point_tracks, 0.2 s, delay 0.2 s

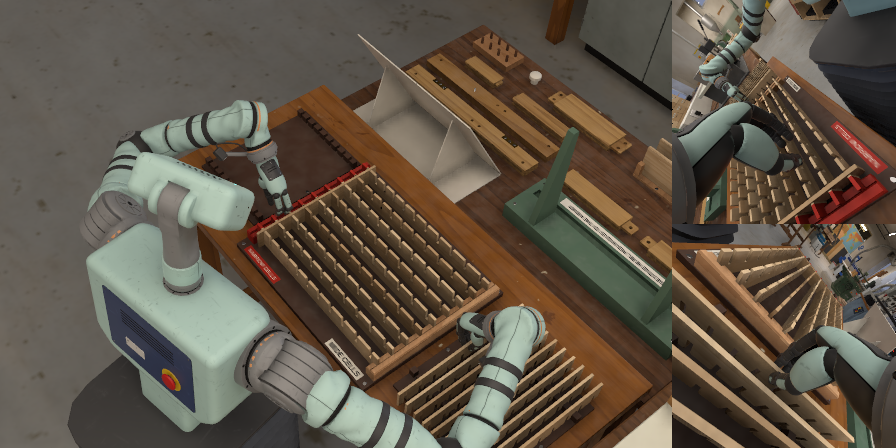R 270 245 1765, 1 62 78, -60 -62 50, 2, tips 13 31 104, 18 45 105, 3 45 105. L -131 -39 1859, 1 62 78, -61 -62 50, 19, tips 12 -23 105, 18 -55 105, 3 -56 105. Base. Camera 1585, 0 -62 -78
0: (474.1, 310.9, 1.671)
1: (470.8, 346.5, 1.760)
2: (463.5, 339.1, 1.771)
3: (0.013, 0.031, 0.104)
4: (0.018, 0.045, 0.105)
5: (0.003, 0.045, 0.105)
10: (270.6, 167.7, 1.765)
11: (269.0, 199.5, 1.869)
12: (279.5, 210.7, 1.850)
13: (0.012, -0.023, 0.105)
14: (0.018, -0.055, 0.105)
15: (0.003, -0.056, 0.105)
base: (0.000, 0.000, 0.000)

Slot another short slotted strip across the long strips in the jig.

0: (477.7, 295.4, 1.629)
1: (473.8, 332.3, 1.718)
2: (467.0, 325.5, 1.728)
3: (0.014, 0.039, 0.101)
4: (0.017, 0.040, 0.104)
5: (0.003, 0.040, 0.103)
10: (270.5, 167.7, 1.765)
11: (268.9, 199.5, 1.869)
12: (279.4, 210.7, 1.850)
14: (0.018, -0.056, 0.105)
